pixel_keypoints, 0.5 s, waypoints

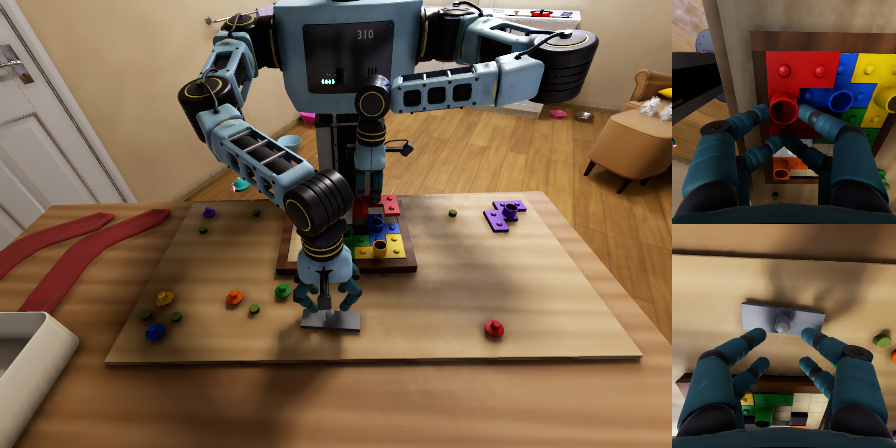R -13 129 540, 4 71 70, -100 6 0, 36, tips 19 -26 131, 19 26 131, -19 25 131, -19 -25 131. L 72 -75 721, 1 74 67, 0 67 -74, 24, tips 19 20 130, 19 -20 131, -19 -7 127, -19 7 127. Base. Camera 522, -4 -74 -67

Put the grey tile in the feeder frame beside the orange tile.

R488542499506605499478608500t500500500i500500500m500499500r500500500 L533391513530463519529453504t500490497i500516495m500502499r500498499
